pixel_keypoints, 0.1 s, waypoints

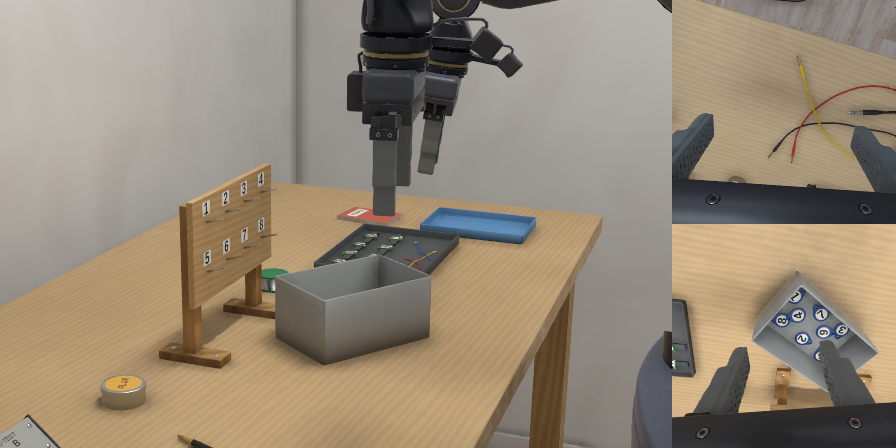R 125 -87 1512, -13 95 29, -16 27 -95, 56. L 56 -36 1109, -1 96 27, -18 27 -95, 110. Camera 578, 1 -96 -28

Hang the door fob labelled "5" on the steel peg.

R584317496563439484561449509 L559265500547470500565423500
